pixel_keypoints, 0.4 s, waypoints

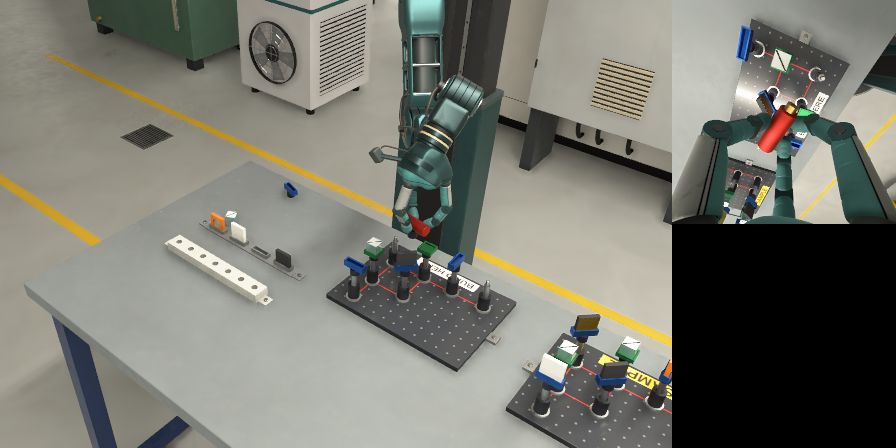R 153 -6 1275, -6 83 55, 74 -34 59, 24, tips 0 -26 153, 16 9 151, -15 9 151. Base. Camera 1768, 2 -81 -59

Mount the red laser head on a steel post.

R651448487636536489643527484t500507497i495498498m505497498
